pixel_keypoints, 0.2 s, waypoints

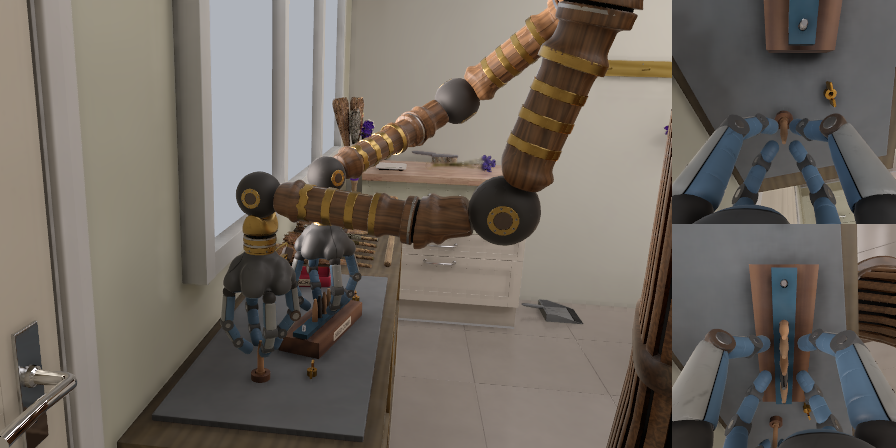R -27 171 1316, -2 97 24, 38 23 -89, 62, tips 0 -40 178, 41 0 178, 0 41 179, -41 0 178. L -141 222 1104, -2 97 24, 92 -7 38, 29, tips 0 25 179, 25 0 179, 0 -24 179, -24 0 179. Base. Camera 568, 3 -97 -24

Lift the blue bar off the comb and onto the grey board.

R488548503481615503494634503t500500500i500500500m500500500r500500500 L424593502438679503411686502t500500500i501500500m500500500r501500500 B500500500
